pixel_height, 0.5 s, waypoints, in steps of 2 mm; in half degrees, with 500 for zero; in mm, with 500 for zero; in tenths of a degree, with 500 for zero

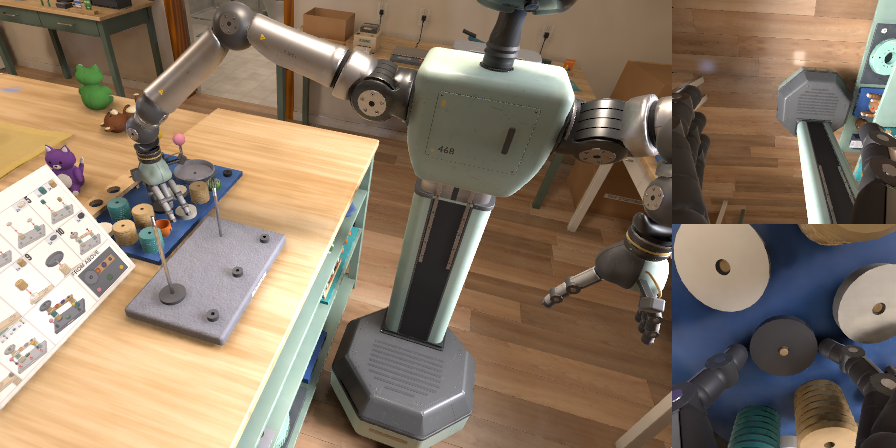R -456 738 965, 0 100 -1, 75 -1 -67, 61, tips 0 -41 145, 23 102 129, 0 37 146, -23 102 129. L 473 523 445, 0 100 0, -95 0 31, 126, tips 0 76 145, 23 -74 147, 0 -74 147, -23 -74 147. Base. Camera 1611, 4 63 78, 100 -7 0

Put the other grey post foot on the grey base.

R161204434499500499478t500509499i500497503m500484498r500496504 L596311544500500500500 B500500500
